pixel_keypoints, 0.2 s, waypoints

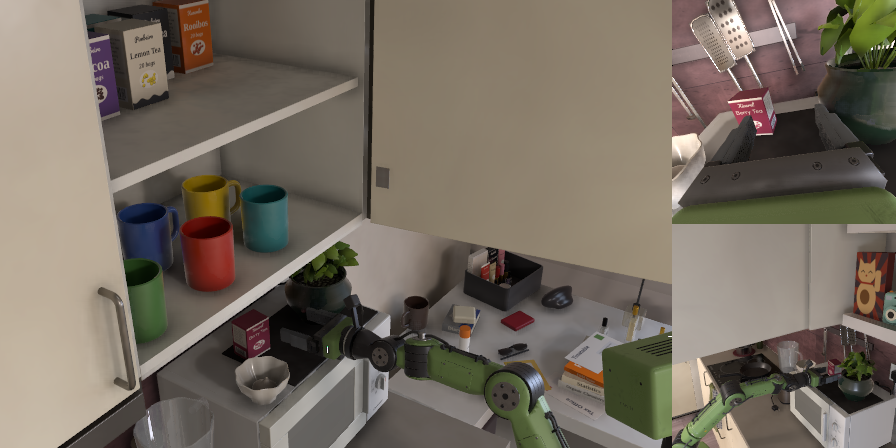R -79 217 1559, -83 -18 53, 56 -38 74, 83. Camera 957, -1 -90 -44

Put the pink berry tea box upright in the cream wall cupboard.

R509671500
